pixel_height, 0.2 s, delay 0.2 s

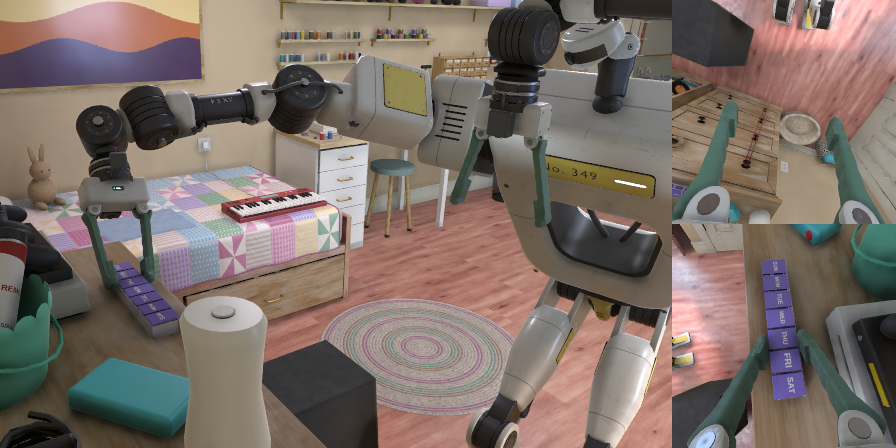R -303 418 823, 30 76 -58, -79 -14 -59, 38. L 260 291 853, 0 100 0, 76 0 -64, 124. Camera 443, 1 36 93, 100 -4 0

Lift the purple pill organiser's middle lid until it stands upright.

R128273030500500500462 L496207151501497503460
